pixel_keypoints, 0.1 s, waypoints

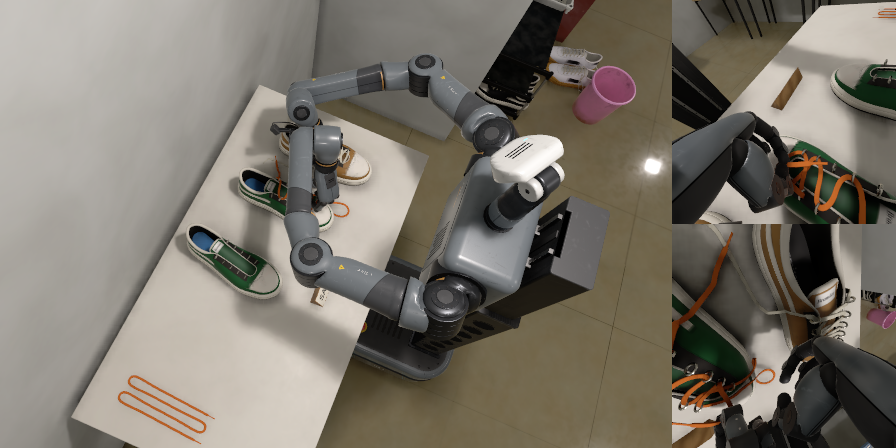R -33 -138 1480, 22 97 13, 32 -20 92, 4, tips 17 32 107, 25 60 109, 6 44 75, -13 40 67. L -74 -71 1468, -48 21 85, -49 -87 -6, 0, tips 17 -39 107, 24 -49 108, 6 -45 64, -14 -43 56. Base. Camera 1452, 11 -34 -93

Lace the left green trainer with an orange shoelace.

R478364500485427497489425502t500501500i500500500m500500499r500500500 L493443500471456500475466500t501495498i500504497m500500500r500501500 B500500500
